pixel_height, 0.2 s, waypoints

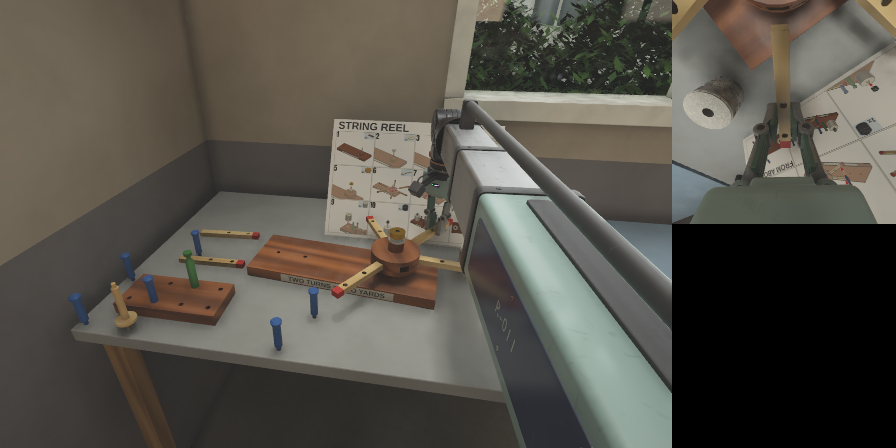R 230 418 733, 0 100 0, -70 0 72, 15. Base. Camera 494, 0 49 87, 100 0 0

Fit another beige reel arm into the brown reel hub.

R434226074500500500493 B500500500
